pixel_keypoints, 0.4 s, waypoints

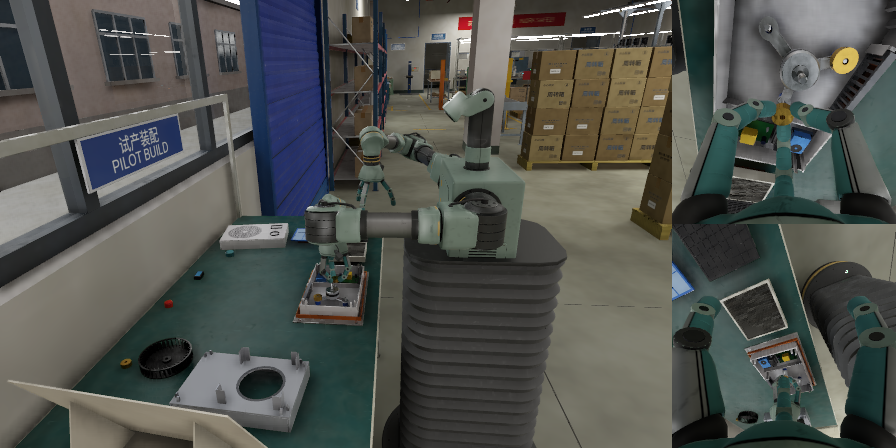R 132 -77 1563, 3 93 36, 53 29 -80, 142, tips 0 -82 147, 71 41 146, -71 41 146. L -5 174 1367, 4 93 36, -74 27 -61, 19, tips 0 17 146, 16 -9 146, -15 -9 147. Base. Camera 1545, -3 -93 -36

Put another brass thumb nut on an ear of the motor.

R534421500t500500500i500500500m500500500 L495533504494585506500581499t500488495i488507493m515508492 B500500500
